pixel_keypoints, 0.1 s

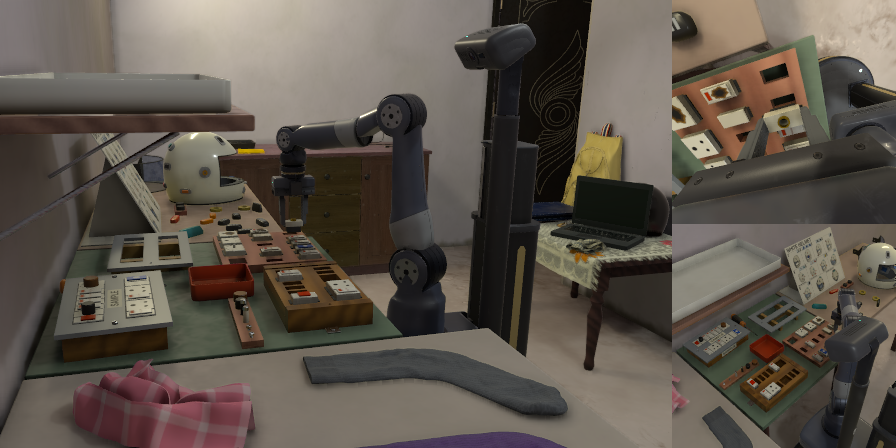R -118 -12 1697, -1 97 24, 96 -6 27, 47. Base. Camera 462, 1 -97 -25

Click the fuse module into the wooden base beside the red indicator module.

R456425478447491479467489478 B500500500
